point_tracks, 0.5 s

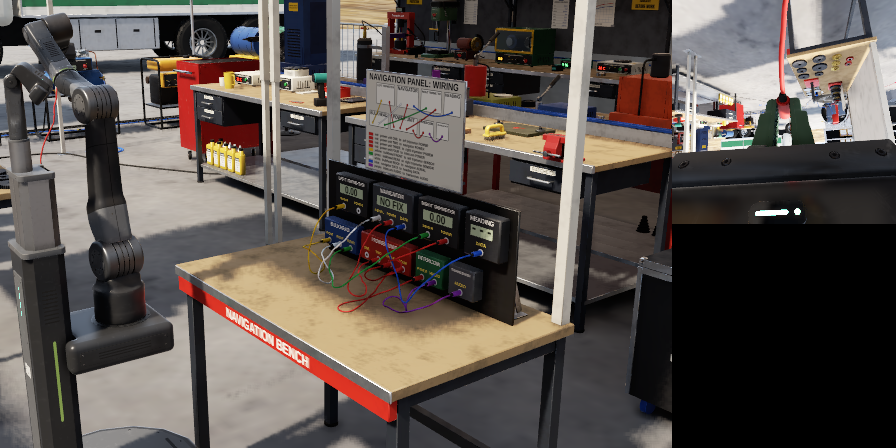R -900 -490 2636, -32 42 85, -91 11 -41, 12. Base. Camera 878, 0 -96 -28
0: (55.7, 47.5, 2.535)
1: (59.4, 69.9, 2.643)
2: (49.1, 70.3, 2.630)
base: (0.000, 0.000, 0.000)

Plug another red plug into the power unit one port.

0: (55.8, 47.3, 2.534)
1: (57.6, 69.9, 2.639)
2: (51.1, 70.1, 2.631)
base: (0.010, -0.115, 0.001)
